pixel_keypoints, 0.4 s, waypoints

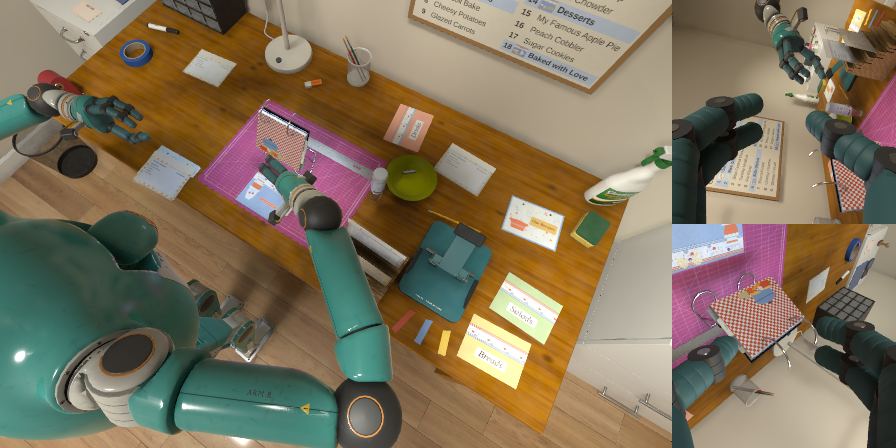R -126 -115 746, -43 -44 79, -64 -47 -61, 55, tips 0 -42 146, 12 30 147, -12 30 147. L -429 -209 711, 94 31 -13, -4 49 87, 30, tips 0 24 145, 12 -23 147, -12 -23 146. Base. Camera 948, -1 -35 -94

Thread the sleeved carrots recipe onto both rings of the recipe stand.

R462432469464427476446415518t500518500i500488500m500488500 L270353512322372497307340494t500500500i500500500m500501500
